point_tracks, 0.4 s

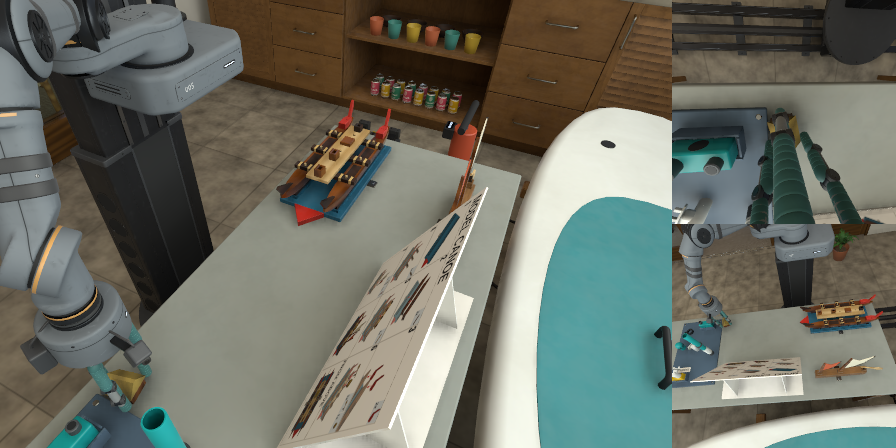R -334 253 686, -2 73 69, -29 -66 69, 51. Base. Camera 685, 2 -73 -68
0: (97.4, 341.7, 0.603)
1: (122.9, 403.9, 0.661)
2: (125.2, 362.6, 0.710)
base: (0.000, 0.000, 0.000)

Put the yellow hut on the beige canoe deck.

0: (99.9, 336.0, 0.604)
1: (125.7, 395.5, 0.666)
2: (126.8, 360.5, 0.708)
